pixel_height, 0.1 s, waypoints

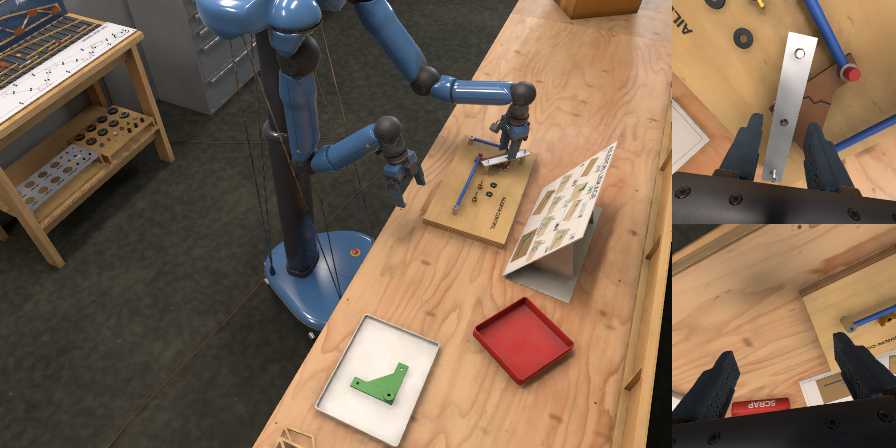R 182 1118 1129, 33 93 -14, 63 -10 77, 94. L 532 1177 1371, 0 100 0, -32 0 95, 42. Base. Camera 1286, -3 74 67, 100 3 0

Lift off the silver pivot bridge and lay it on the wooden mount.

R410191169 L506153095500500500500
